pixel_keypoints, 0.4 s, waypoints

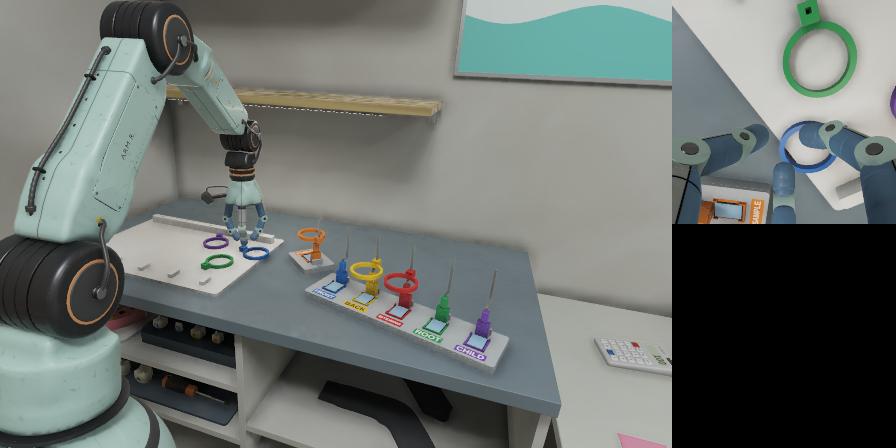R -229 32 1046, -3 94 33, -11 -34 94, 28, tips 0 -22 147, 19 11 147, -19 11 146. Base. Camera 487, 4 -94 -35

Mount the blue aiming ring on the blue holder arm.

R403451563403519566406510557t500499500i500500500m500500500 B501500500
